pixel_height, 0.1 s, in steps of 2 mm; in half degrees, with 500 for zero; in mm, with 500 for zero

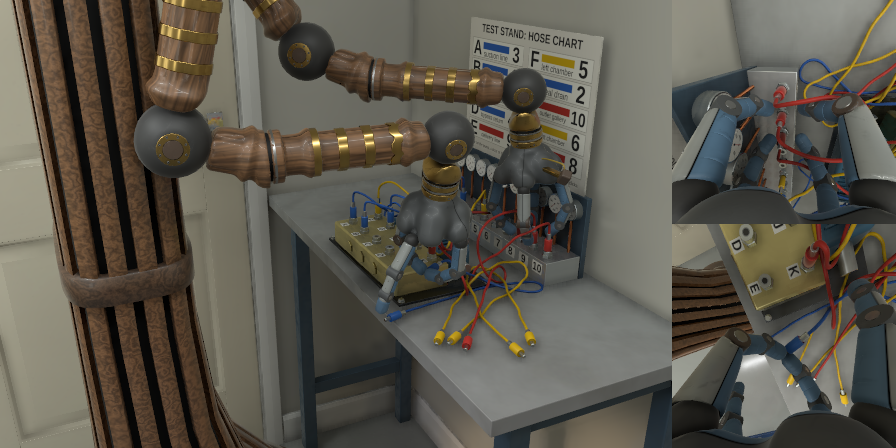R 146 563 1127, -7 97 25, 71 23 -66, 0, tips 0 -9 163, 117 0 177, 0 10 163, -117 0 176. L 377 546 1296, 14 99 6, -38 11 -92, 55, tips 0 40 179, 35 3 178, -4 -35 177, -39 0 179. Camera 1485, -1 38 93, 100 3 0

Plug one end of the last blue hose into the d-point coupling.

R430267467508489495501t500513489i505500498m500479482r496500498 L533209487499500501515t500501500i511496502m506487502r502500500
